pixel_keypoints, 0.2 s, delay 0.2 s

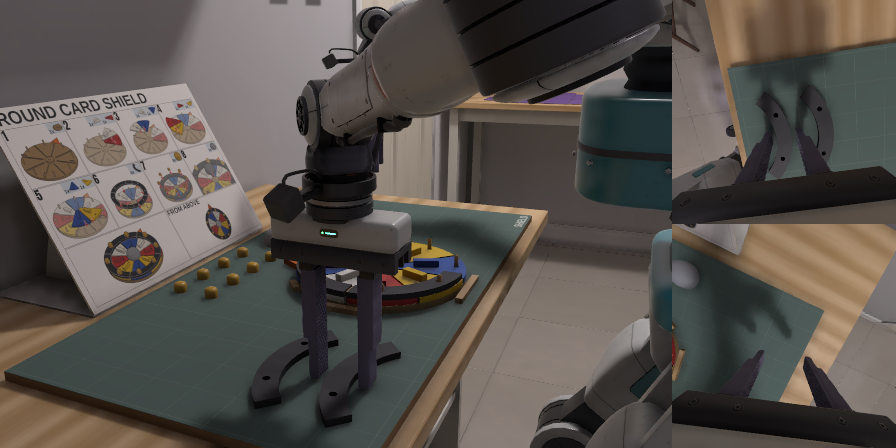R 76 -122 1275, 3 96 29, 17 -29 94, 71. L 7 147 663, 2 96 29, -90 -11 41, 43. Base. Camera 359, -2 -96 -29

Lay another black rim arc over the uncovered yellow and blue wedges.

R537314500 L504548500487707494524718507 B500500500
